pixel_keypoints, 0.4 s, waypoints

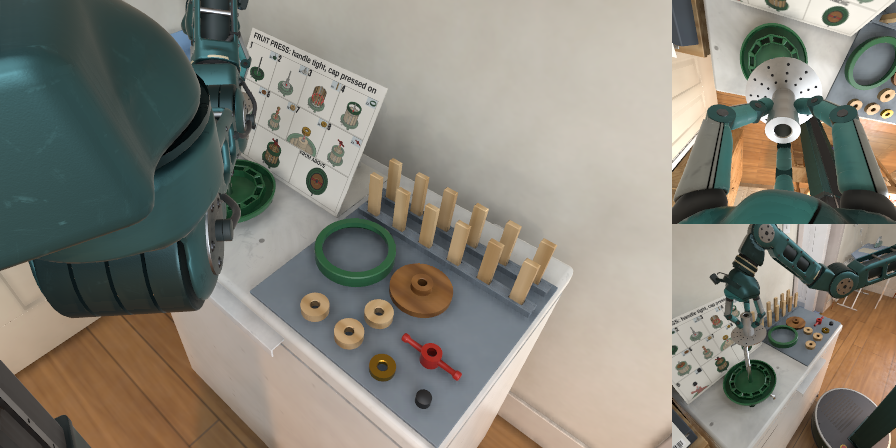R -216 -263 931, -1 72 70, 50 61 -62, 28, tips 0 -23 152, 19 11 152, -20 11 152. Base. Camera 789, 1 -71 -71

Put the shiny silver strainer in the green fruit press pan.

R361197519370285513376297523t500515493i485489492m516488491 B500500500
